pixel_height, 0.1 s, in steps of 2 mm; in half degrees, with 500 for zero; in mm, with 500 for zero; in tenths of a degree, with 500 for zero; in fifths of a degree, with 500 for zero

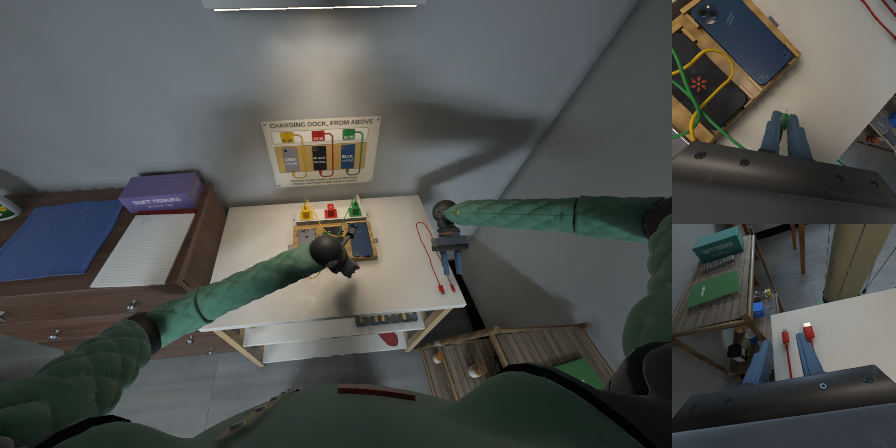R 406 761 414, 9 57 -81, -99 0 -11, 34. L 50 733 422, 37 88 29, 62 -1 -78, 11. Base. Head -6 50. Camera 1611, 0 77 64, 100 0 0

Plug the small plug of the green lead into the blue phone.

R452270425 L353264438500469501491 B500500500
